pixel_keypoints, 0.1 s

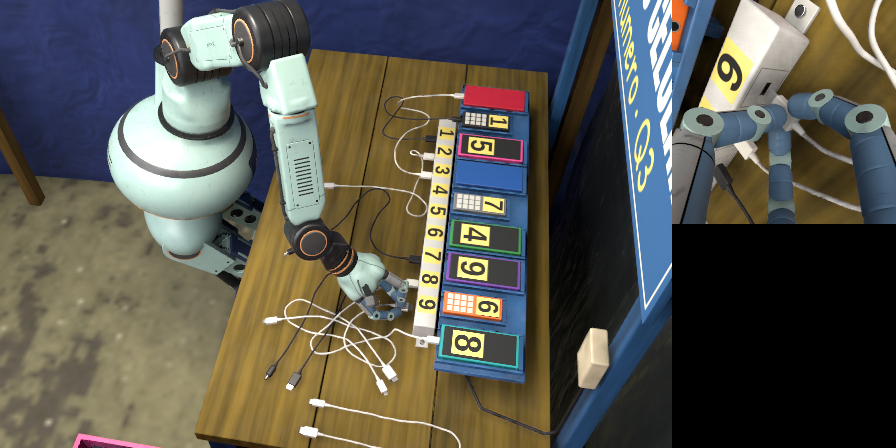R 121 154 1410, 68 54 49, -72 35 60, 7, tips 0 -7 141, 14 4 144, -13 4 144. Base. Camera 1232, -1 -62 -78

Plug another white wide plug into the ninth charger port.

R523572500567616501560621498t500502500i481498490m519498491
